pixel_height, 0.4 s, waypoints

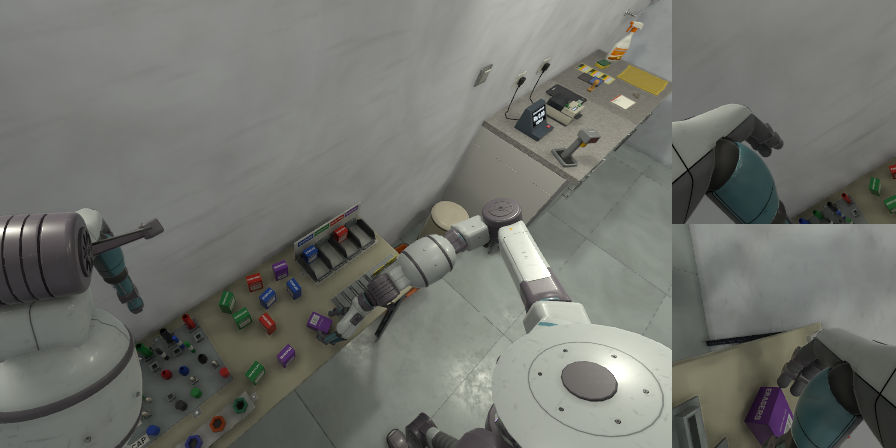R 66 1156 409, -62 74 26, -39 0 -92, 62, tips 21 16 153, 33 99 154, 9 99 155. L -314 511 261, 0 100 0, 63 0 -78, 119, tips 21 14 152, 30 -130 154, 6 -130 154. Base. Camera 1197, 7 81 59, 100 -8 0

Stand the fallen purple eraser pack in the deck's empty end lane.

R326325022500500500501t500500500i500500500m500499500 L116269686 B500500500
